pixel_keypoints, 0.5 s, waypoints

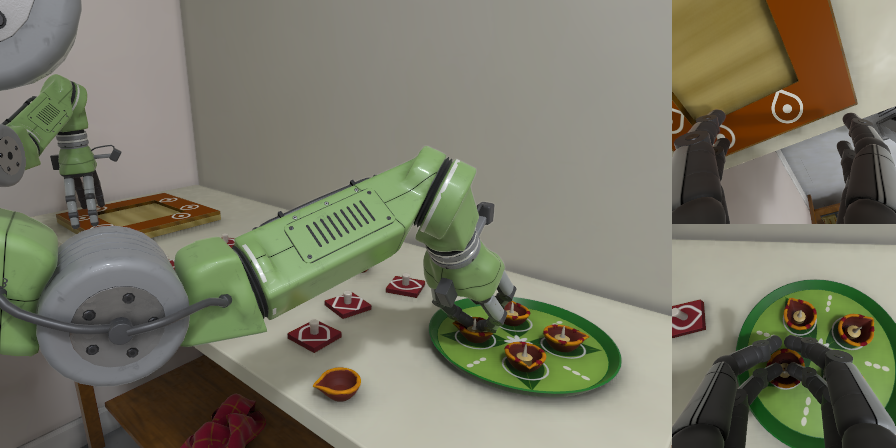R 199 120 652, 40 60 69, 78 18 -60, 2, tips 18 -10 146, 18 8 146, -18 11 147, -18 -10 147. L -563 -28 1069, 3 94 34, 34 31 -89, 126, tips 18 74 147, 18 -74 147, -18 -74 147, -18 74 147. Base. Camera 360, -1 -95 -31

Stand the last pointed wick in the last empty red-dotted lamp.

R623535490633604493651613489t500498500i500503501m500500500r500498500 L242403500 B500500500
